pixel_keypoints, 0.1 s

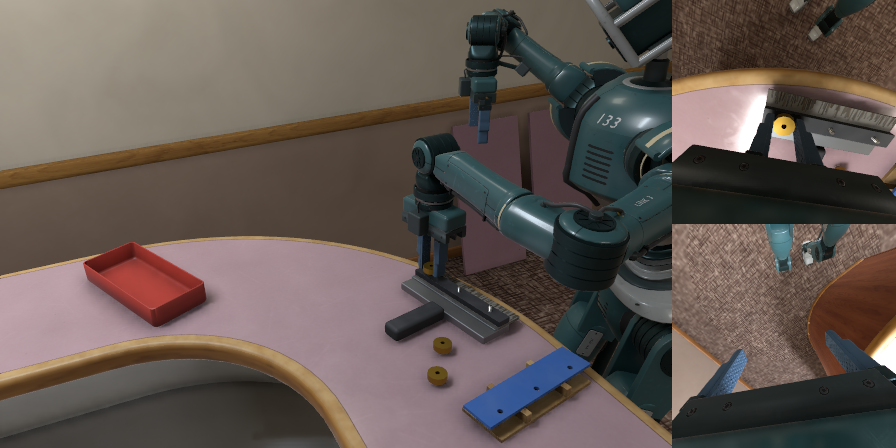R 314 -210 1295, 5 89 45, -5 45 -89, 110. L 169 73 1038, 4 89 45, 55 36 -75, 28. Base. Camera 590, -5 -89 -45

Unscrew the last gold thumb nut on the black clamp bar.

R643276500 L596468499605563509583557492 B500500500
